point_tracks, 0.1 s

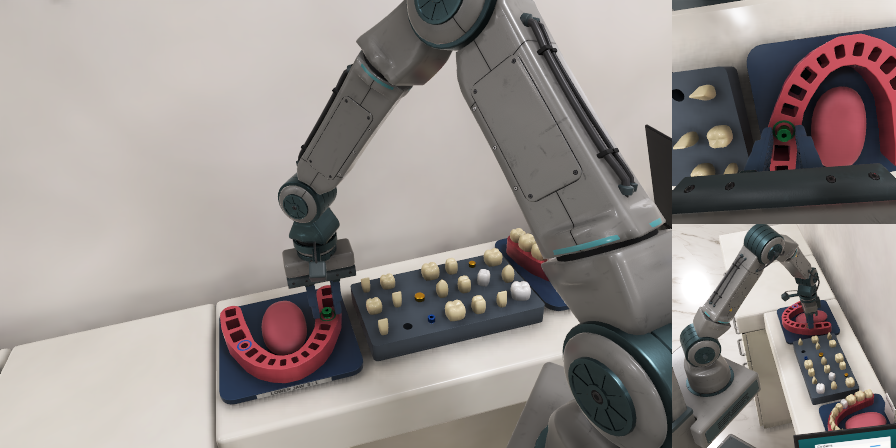R -17 144 855, 11 84 53, -98 18 -9, 27. Base. Camera 627, -11 -85 -52
0: (316.0, 250.0, 0.792)
1: (338.5, 304.0, 0.857)
2: (311.9, 309.4, 0.853)
base: (0.000, 0.000, 0.000)

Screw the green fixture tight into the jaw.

0: (316.0, 250.0, 0.792)
1: (331.0, 305.6, 0.856)
2: (319.6, 307.9, 0.855)
base: (0.000, 0.000, 0.001)
